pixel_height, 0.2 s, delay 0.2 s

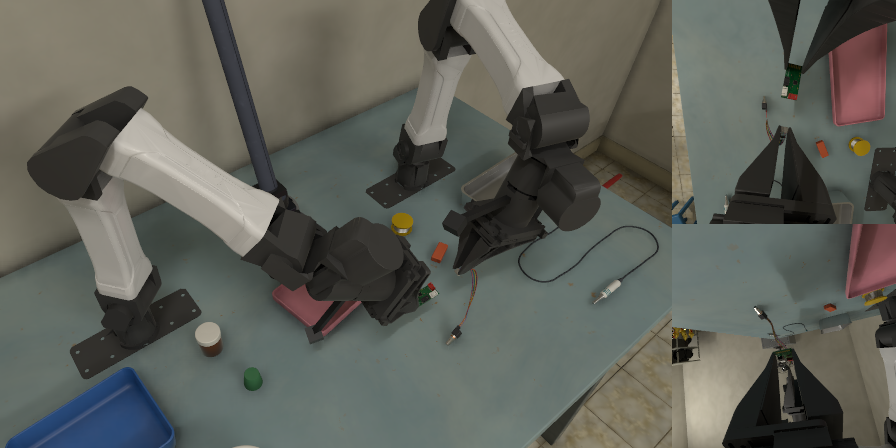R 105 653 472, 75 53 39, -45 -2 89, 21. L 185 620 514, -24 96 -11, -47 -1 88, 9. Camera 753, 0 72 69, 100 0 0

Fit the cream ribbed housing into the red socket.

R406301100500500500490 L455266130500500500497
